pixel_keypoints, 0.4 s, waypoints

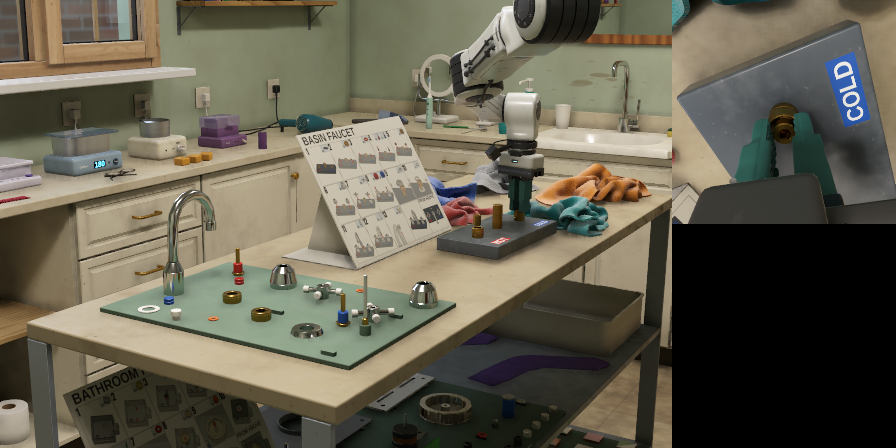R 427 -43 2220, 0 97 23, 67 17 -72, 17. Base. Camera 529, 0 -97 -23

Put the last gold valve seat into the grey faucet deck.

R683395500673469502689473498 B500500500
